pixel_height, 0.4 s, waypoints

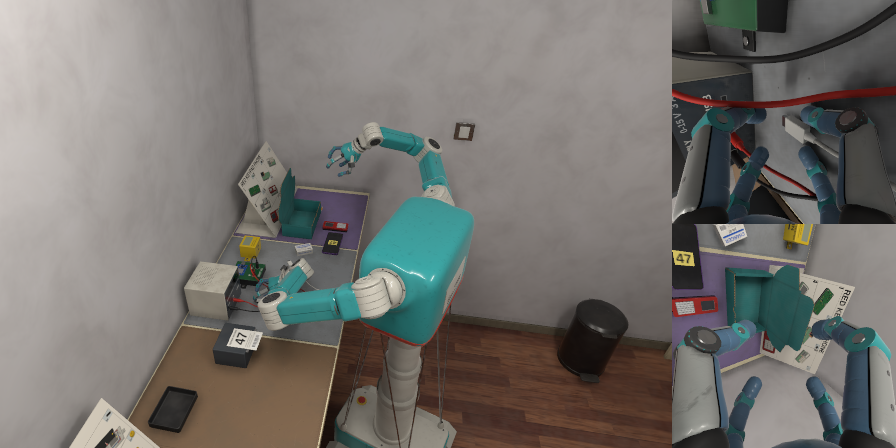R 15 929 1685, -64 74 22, -47 -60 65, 69, tips 0 -42 123, 41 0 123, 0 41 123, -41 0 123. L -259 1292 1307, -74 68 4, 51 52 69, 46, tips 0 29 123, 30 0 123, 0 -30 123, -30 0 123. Base. Camera 1319, 1 59 81, 100 -2 0

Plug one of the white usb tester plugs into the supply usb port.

R334164390500500500501t500499500i501500500m500501500r500500500 L260296025500500500498t500498500i497500500m500503500r503500500 B500500500
